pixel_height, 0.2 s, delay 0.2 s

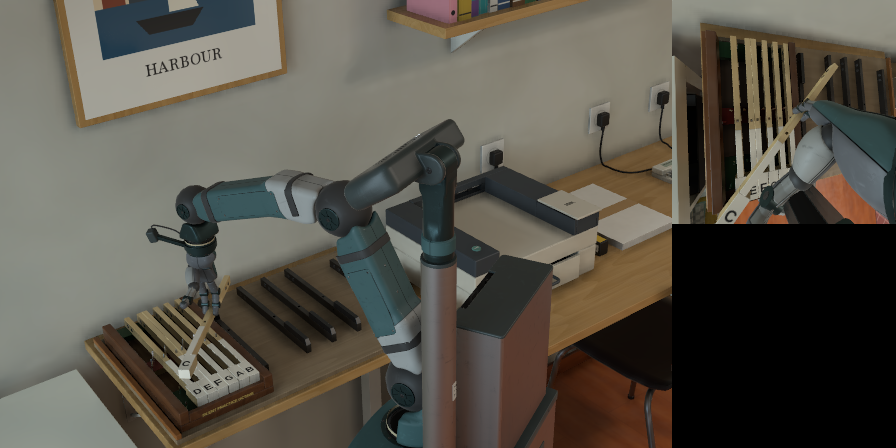R -338 1071 1671, -11 80 -59, 15 60 78, 96, tips 15 -36 106, 23 130 107, 2 130 108. Base. Camera 1233, -2 47 88, 100 5 0

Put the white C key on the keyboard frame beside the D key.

R170325157500456500500t500500500i482498499m518497500 B500500500
